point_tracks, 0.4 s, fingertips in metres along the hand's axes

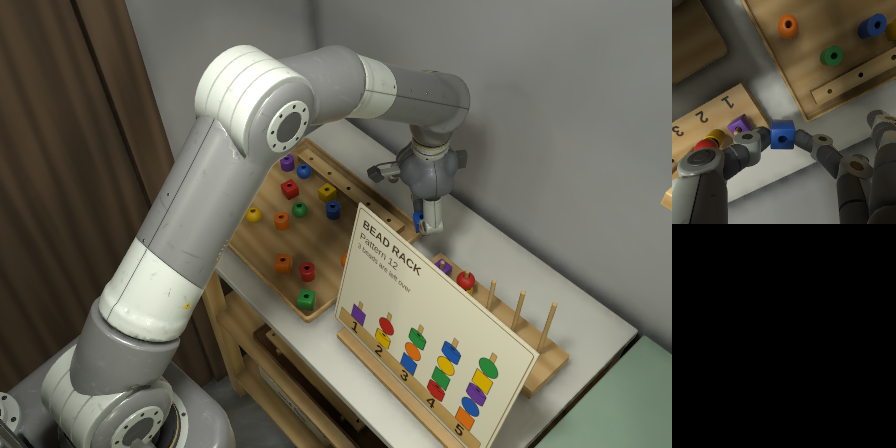R 156 -17 1292, 3 60 80, -17 -78 60, 23, tips 0 -26 175, 30 101 173, 0 20 177, -30 97 175. Base. Camera 1116, -5 -64 -77
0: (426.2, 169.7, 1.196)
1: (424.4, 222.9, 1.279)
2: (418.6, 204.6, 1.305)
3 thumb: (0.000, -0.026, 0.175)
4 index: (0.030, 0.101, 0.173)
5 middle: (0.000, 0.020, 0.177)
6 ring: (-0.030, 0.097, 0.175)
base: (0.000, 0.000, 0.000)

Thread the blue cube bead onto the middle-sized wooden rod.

0: (474.7, 185.9, 1.129)
1: (465.9, 237.0, 1.217)
2: (470.1, 224.3, 1.232)
3 thumb: (0.000, -0.016, 0.172)
4 index: (0.030, 0.098, 0.176)
5 middle: (0.000, 0.008, 0.173)
6 ring: (-0.030, 0.095, 0.176)
